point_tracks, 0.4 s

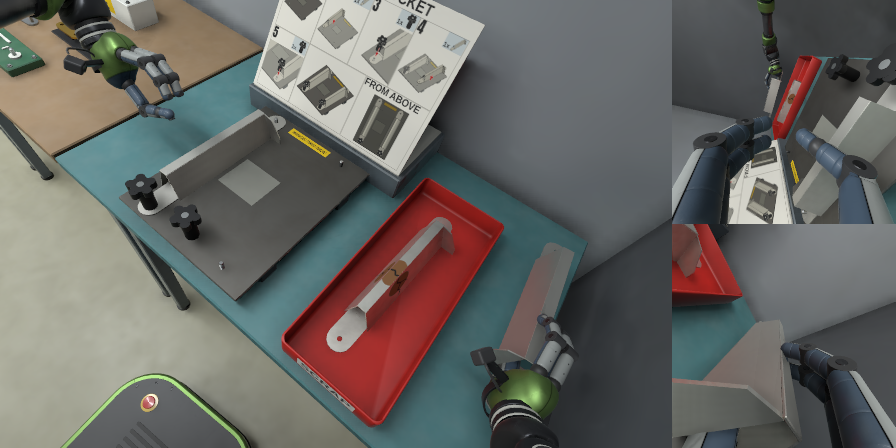R 303 152 523, 59 -61 53, 37 -38 -85, 0, tips 0 -4 142, 12 5 144, -12 3 143. L -280 -204 602, 77 63 -6, -43 59 69, 25, tips 0 22 145, 12 -21 147, -12 -21 146. Base. Camera 568, 12 -56 -82
0: (516.7, 399.4, 0.460)
1: (538.0, 328.6, 0.532)
2: (549.9, 326.8, 0.515)
3: (0.000, -0.004, 0.142)
4: (0.012, 0.005, 0.144)
5: (-0.012, 0.003, 0.143)
10: (113.6, 57.2, 0.609)
11: (165.3, 111.6, 0.618)
12: (168.3, 89.1, 0.586)
13: (0.000, 0.022, 0.145)
14: (0.012, -0.021, 0.147)
15: (-0.012, -0.021, 0.146)
base: (0.000, 0.000, 0.000)

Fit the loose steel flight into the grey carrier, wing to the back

0: (523.3, 389.7, 0.418)
1: (534.1, 306.8, 0.492)
2: (546.9, 303.8, 0.476)
3: (0.000, 0.017, 0.128)
4: (0.012, -0.013, 0.134)
5: (-0.012, -0.008, 0.138)
10: (113.2, 57.6, 0.610)
11: (164.9, 111.8, 0.618)
12: (167.8, 89.5, 0.587)
13: (0.000, 0.022, 0.146)
15: (-0.012, -0.021, 0.147)
